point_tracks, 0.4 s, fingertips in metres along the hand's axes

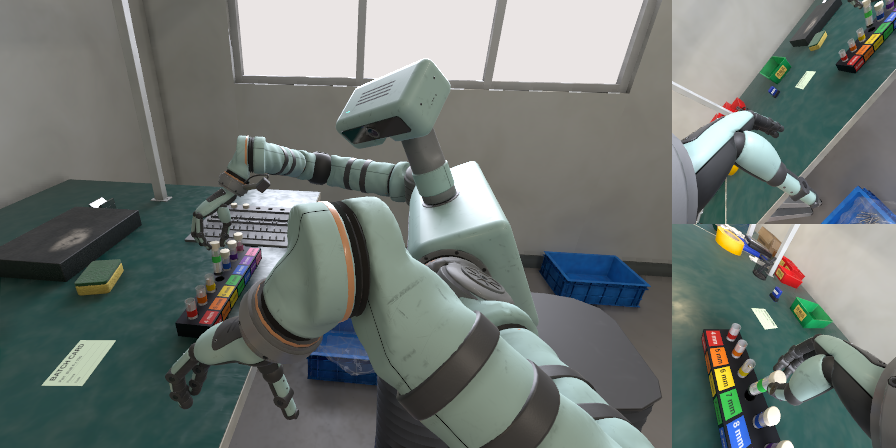R -255 40 765, 2 96 29, -89 15 -43, 14, tips 13 26 104, 20 52 105, 5 52 105. L -91 166 343, -1 90 44, 98 10 -17, 81, tips 13 10 103, 18 -89 104, 3 -90 105. Base. Camera 494, 1 -90 -44
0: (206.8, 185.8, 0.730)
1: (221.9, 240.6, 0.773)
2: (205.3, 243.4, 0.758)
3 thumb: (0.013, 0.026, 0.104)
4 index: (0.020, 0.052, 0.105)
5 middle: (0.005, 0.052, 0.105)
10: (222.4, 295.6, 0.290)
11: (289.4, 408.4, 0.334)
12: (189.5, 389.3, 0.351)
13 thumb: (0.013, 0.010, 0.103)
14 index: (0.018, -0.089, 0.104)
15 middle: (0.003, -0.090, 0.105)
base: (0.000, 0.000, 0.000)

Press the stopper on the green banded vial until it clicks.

0: (209.3, 187.2, 0.728)
1: (219.3, 242.4, 0.770)
2: (209.5, 243.8, 0.761)
3 thumb: (0.013, 0.037, 0.101)
4 index: (0.019, 0.047, 0.103)
5 middle: (0.005, 0.046, 0.102)
10: (222.4, 295.8, 0.290)
11: (289.4, 408.7, 0.334)
12: (189.4, 389.5, 0.351)
